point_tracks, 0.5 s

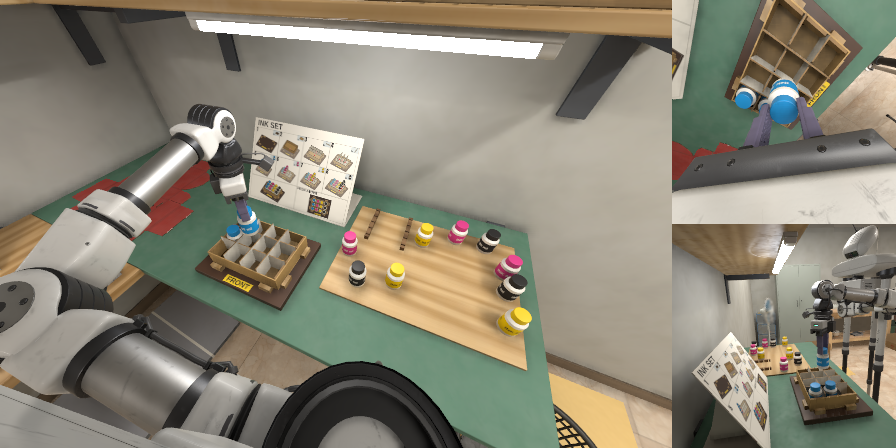R -236 -33 617, 0 70 71, 37 67 -65, 35. Base. Head 14 46. Camera 622, 0 -70 -72
0: (228.7, 170.0, 0.531)
1: (242.0, 203.4, 0.635)
2: (244.6, 216.9, 0.599)
base: (0.000, 0.000, 0.000)
head: (0.240, 0.799)

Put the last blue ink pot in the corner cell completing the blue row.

0: (187.3, 180.7, 0.533)
1: (207.3, 213.2, 0.634)
2: (207.6, 225.9, 0.601)
